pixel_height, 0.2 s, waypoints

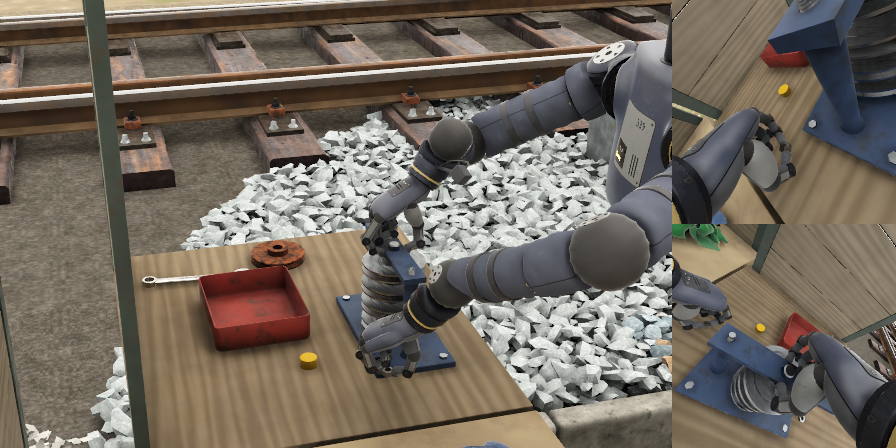R 94 774 1528, 1 100 -3, -97 0 -24, 21, tips 16 22 107, 17 70 108, 6 45 63, -11 43 56, -22 42 51. L 76 898 1340, 0 100 0, 95 0 -31, 5, tips 18 -32 107, 19 -60 108, 6 -45 63, -10 -43 56, -22 -42 51. Base. Camera 929, 0 42 91, 100 1 0

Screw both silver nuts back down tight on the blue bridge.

R392255155500500500485t501500500i500499500m500499501r500500500l500500500 L386376032500500500495t500494497i501509495m500500500r500500500l500500500 B500500500
